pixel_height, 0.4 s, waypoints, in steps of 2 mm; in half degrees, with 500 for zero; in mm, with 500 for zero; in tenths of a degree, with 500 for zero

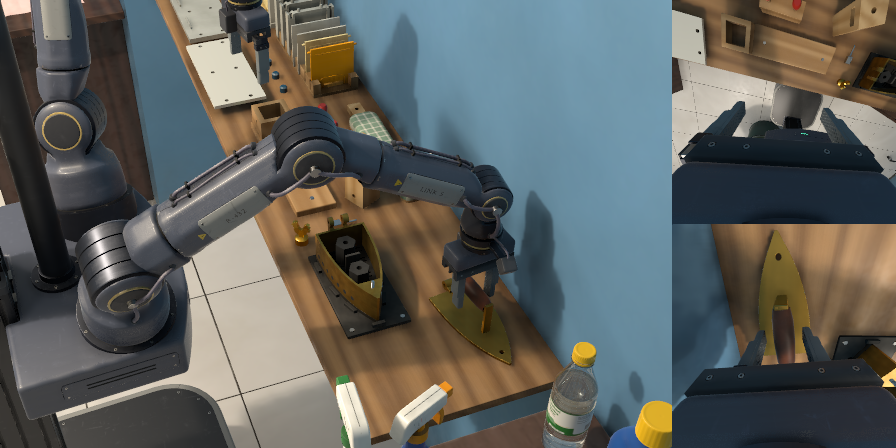R 226 1144 1118, 0 100 0, -90 0 -43, 52. L -169 915 1498, 0 100 0, 48 0 -88, 110. Base. Camera 2018, -1 66 75, 100 1 0

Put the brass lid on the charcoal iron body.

R473293437500500500448 B500500500
